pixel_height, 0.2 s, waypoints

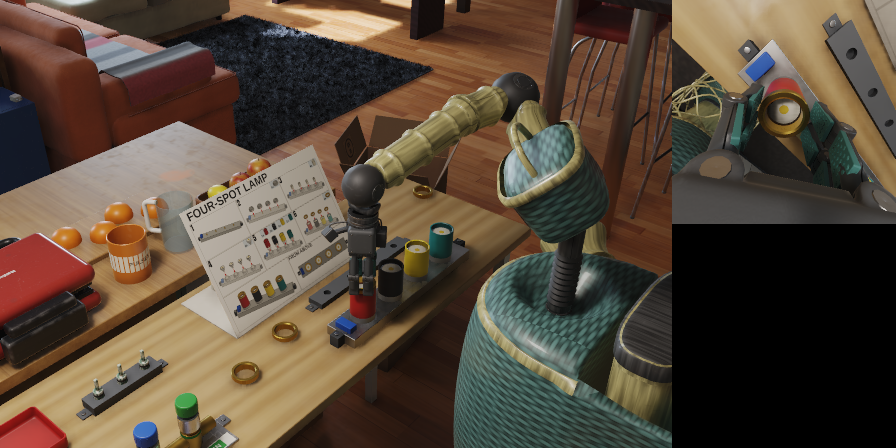R 49 993 1338, 1 100 0, 13 0 99, 56. Base. Camera 1120, 0 54 84, 100 1 0

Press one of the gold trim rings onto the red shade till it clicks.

R361278126500500500513 B500500500
